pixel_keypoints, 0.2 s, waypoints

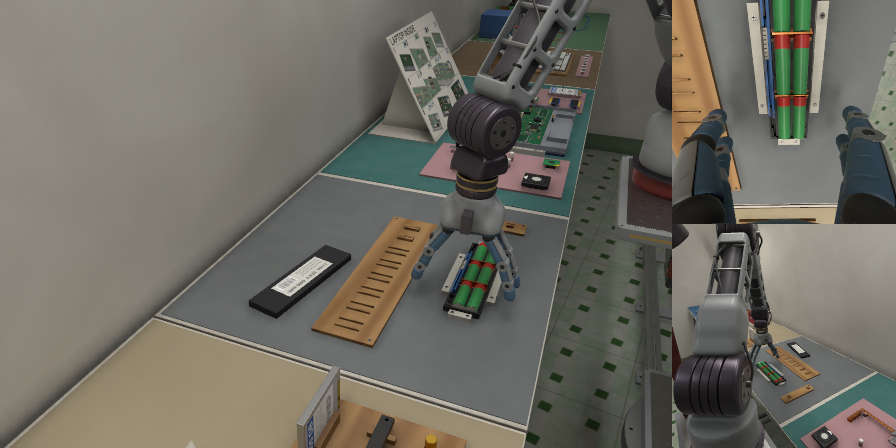R 206 82 943, 0 87 49, 92 19 -35, 126, tips 18 -73 148, 18 74 147, -18 72 148, -18 -73 148. Base. Camera 583, 0 -87 -49

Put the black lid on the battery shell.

R634475500t500502499i500499499m500501499r500500499 B500500500
